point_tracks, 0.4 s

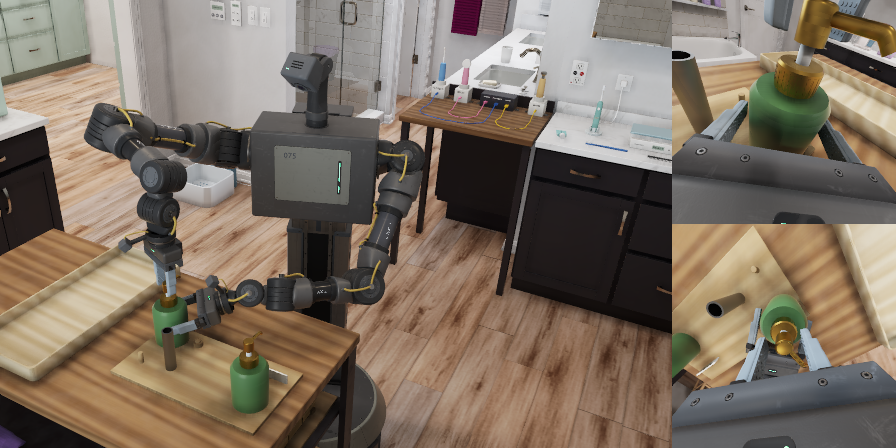R -417 149 1590, -4 88 48, -64 -39 66, 46. L -417 240 1640, -95 30 -9, -23 -47 85, 97. Base. Camera 1078, 4 -88 -48
0: (160.8, 241.4, 1.532)
1: (171.6, 289.8, 1.568)
2: (159.0, 277.7, 1.611)
10: (216.3, 302.8, 1.651)
11: (170.4, 304.3, 1.690)
12: (170.8, 331.6, 1.591)
base: (0.000, 0.000, 0.000)

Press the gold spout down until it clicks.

0: (157.5, 223.9, 1.524)
1: (168.9, 275.8, 1.548)
2: (151.0, 260.4, 1.606)
10: (236.5, 296.0, 1.654)
11: (190.2, 297.6, 1.694)
12: (191.8, 324.4, 1.594)
